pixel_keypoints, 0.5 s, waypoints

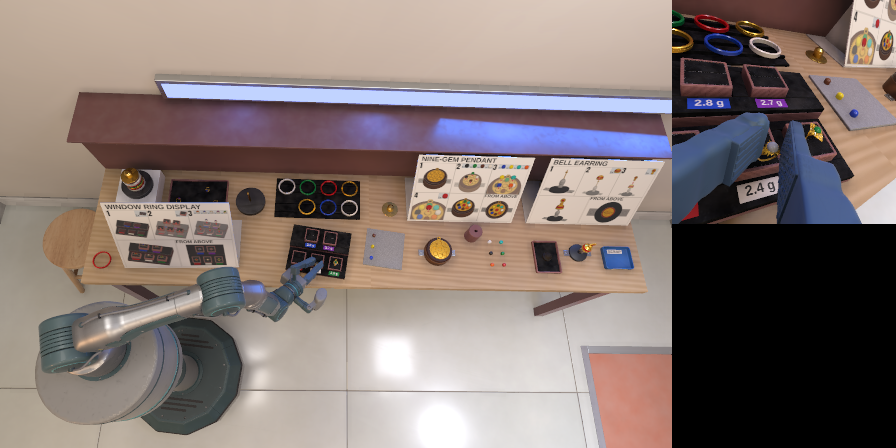R -64 148 1616, 57 -50 65, 79 56 -25, 14. Base. Camera 1630, 4 -36 -93

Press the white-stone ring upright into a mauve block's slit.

R461587500479556499484561501 B500500500
